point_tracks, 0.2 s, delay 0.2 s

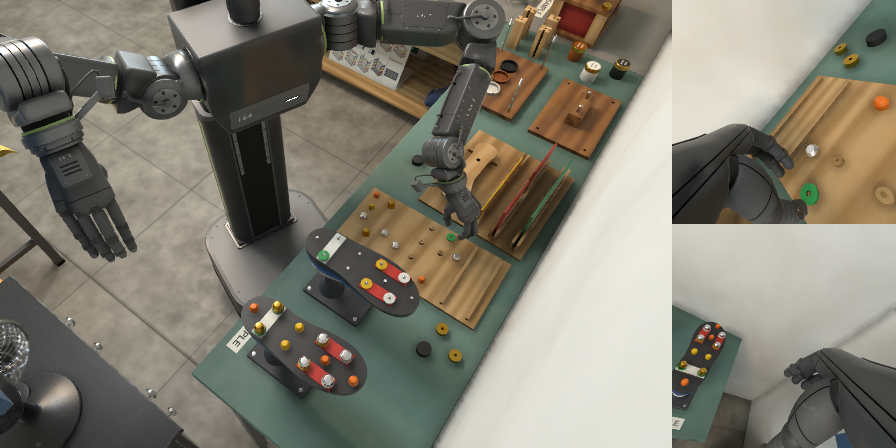R -293 -5 645, -2 55 83, 52 71 -46, 81, tips 13 -10 103, 18 89 104, 3 90 105, -11 90 102, -24 88 86. L 282 11 1149, -2 55 83, -66 -63 41, 31, tips 12 -18 105, 20 -61 105, 5 -61 105, -8 -34 56, -18 -32 50. Base. Camera 1015, 2 -55 -83
0: (75.6, 159.1, 0.545)
1: (102.9, 193.0, 0.668)
2: (126.7, 247.0, 0.621)
3: (0.013, -0.010, 0.103)
4: (0.018, 0.089, 0.104)
5: (0.003, 0.090, 0.105)
6: (-0.011, 0.090, 0.102)
7: (-0.024, 0.088, 0.086)
10: (466.6, 197.2, 1.049)
11: (446.2, 220.9, 1.159)
12: (462.6, 234.5, 1.138)
13: (0.012, -0.018, 0.105)
14: (0.020, -0.061, 0.105)
15: (0.005, -0.061, 0.105)
16: (-0.008, -0.034, 0.056)
17: (-0.018, -0.032, 0.050)
base: (0.000, 0.000, 0.000)

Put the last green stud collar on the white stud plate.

0: (75.5, 159.3, 0.545)
1: (102.9, 193.1, 0.668)
2: (126.7, 247.1, 0.622)
10: (463.1, 203.8, 1.070)
11: (443.4, 226.5, 1.180)
12: (459.5, 239.9, 1.159)
14: (0.020, -0.062, 0.105)
16: (-0.008, -0.034, 0.055)
